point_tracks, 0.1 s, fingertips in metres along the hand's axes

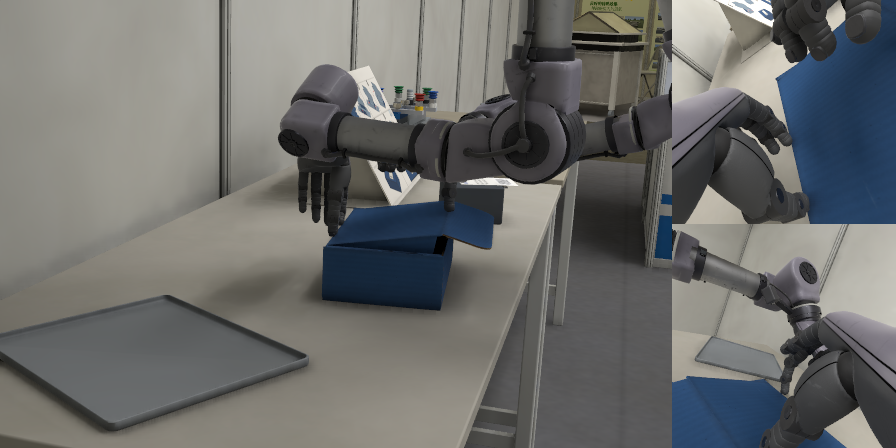R 132 -59 1367, -38 86 -33, -73 -50 -46, 96, tips 10 -14 121, 26 103 125, 5 106 125, -16 106 122, -39 99 105. L -3 -4 1371, -4 97 23, -3 23 -97, 50, tips 14 -14 124, 23 -79 125, 5 -80 125, -14 -79 122, -35 -80 109. Base. Camera 1242, 3 -97 -24
0: (450.3, 118.1, 1.407)
1: (448.9, 203.4, 1.394)
2: (396.1, 163.0, 1.340)
3 thumb: (0.010, -0.014, 0.121)
4 index: (0.026, 0.103, 0.125)
5 middle: (0.005, 0.106, 0.125)
6 ring: (-0.016, 0.106, 0.122)
7 little: (-0.039, 0.099, 0.105)
10: (336.0, 141.6, 1.343)
11: (332.5, 226.0, 1.337)
12: (333.9, 215.3, 1.405)
13 thumb: (0.014, -0.014, 0.124)
14 index: (0.023, -0.079, 0.125)
15 middle: (0.005, -0.080, 0.125)
16 ring: (-0.014, -0.079, 0.122)
17 little: (-0.035, -0.080, 0.109)
base: (0.000, 0.000, 0.000)

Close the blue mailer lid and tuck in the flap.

0: (450.1, 117.6, 1.406)
1: (449.1, 203.1, 1.393)
2: (396.1, 163.2, 1.339)
3 thumb: (0.015, -0.013, 0.123)
4 index: (0.026, 0.106, 0.124)
6 ring: (-0.016, 0.107, 0.122)
7 little: (-0.040, 0.102, 0.103)
10: (337.3, 146.8, 1.341)
11: (333.7, 231.2, 1.337)
12: (335.1, 220.0, 1.404)
13 thumb: (0.014, -0.015, 0.125)
14 index: (0.023, -0.079, 0.126)
15 middle: (0.005, -0.079, 0.125)
16 ring: (-0.014, -0.080, 0.122)
